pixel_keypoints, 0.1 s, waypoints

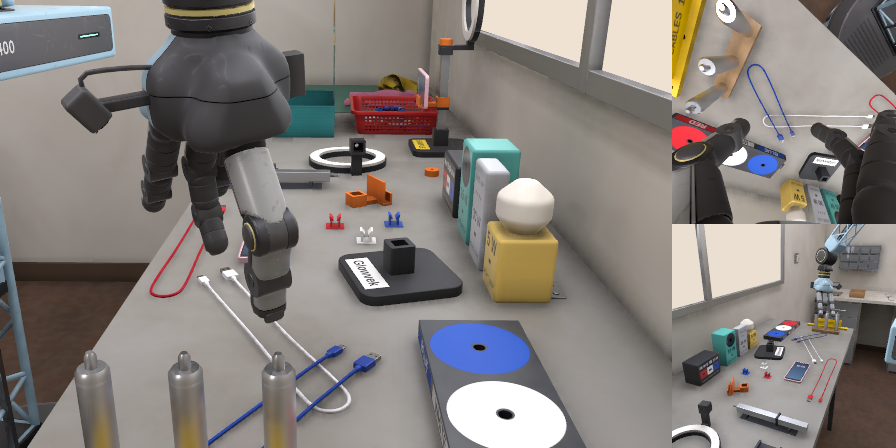R -79 25 521, 2 89 46, -50 -39 77, 83, tips 0 -59 176, 30 121 160, 0 48 178, -30 121 160. Camera 351, 1 -94 -34

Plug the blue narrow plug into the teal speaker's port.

R418362555458598577404533534t500508500i500504497m500490487r500504497
